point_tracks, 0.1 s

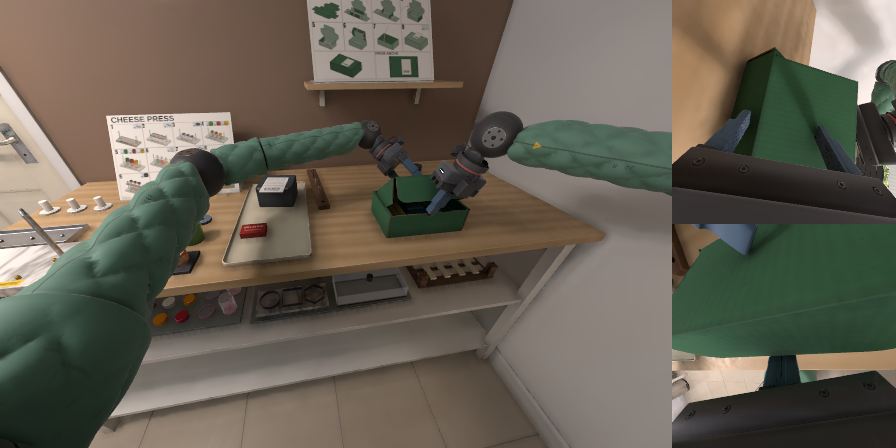R 256 -39 593, -33 68 66, 94 14 32, 0. L 238 -130 705, 65 76 -9, 9 -19 -98, 90. Base. Camera 1237, 0 -82 -57
0: (464.0, 170.4, 0.514)
1: (428.9, 207.5, 0.589)
2: (434.9, 208.8, 0.596)
10: (385.3, 153.9, 0.716)
11: (418.6, 174.8, 0.651)
12: (403.8, 187.7, 0.759)
base: (0.000, 0.000, 0.000)

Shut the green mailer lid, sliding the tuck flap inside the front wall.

0: (464.0, 170.2, 0.517)
1: (427.3, 205.0, 0.597)
2: (434.5, 206.4, 0.605)
10: (386.0, 155.4, 0.712)
11: (418.7, 178.3, 0.652)
12: (403.8, 189.2, 0.760)
